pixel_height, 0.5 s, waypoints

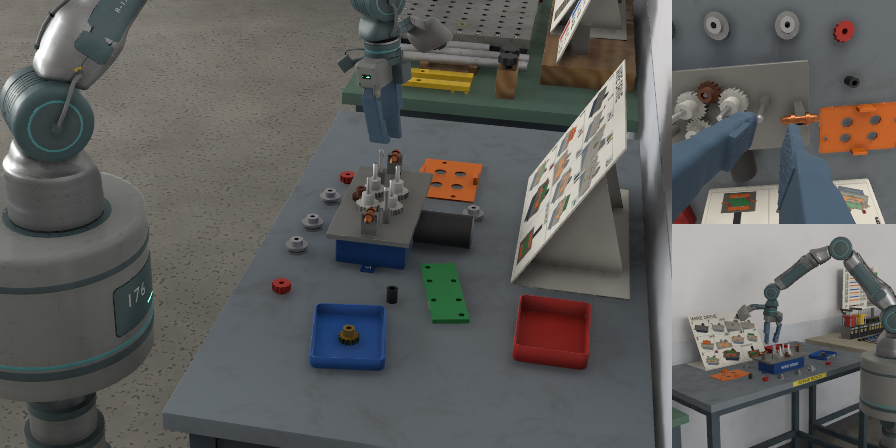R 113 781 1857, 13 99 -2, 55 -5 83, 28. Base. Camera 941, 1 46 89, 100 -2 0

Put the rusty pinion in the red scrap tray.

R373149158517608486500 B500499500
